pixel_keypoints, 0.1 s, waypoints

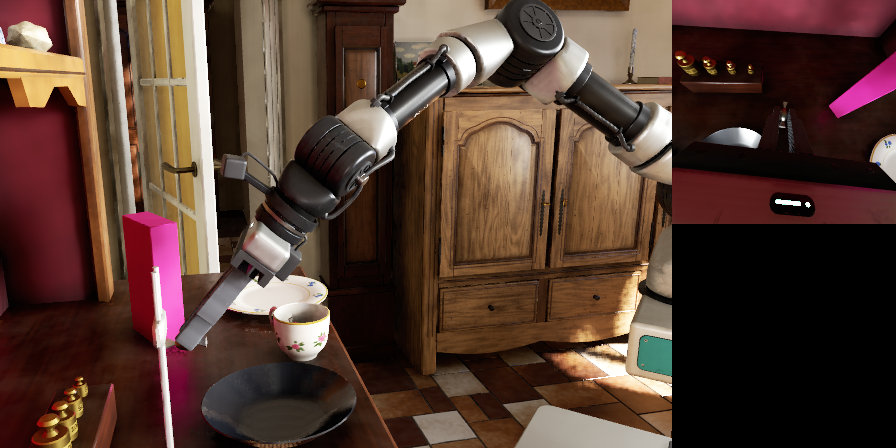R -174 131 719, -63 76 14, -6 -23 97, 15. Camera 372, -1 -97 -24

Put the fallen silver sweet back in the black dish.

R443555470379677476383661471
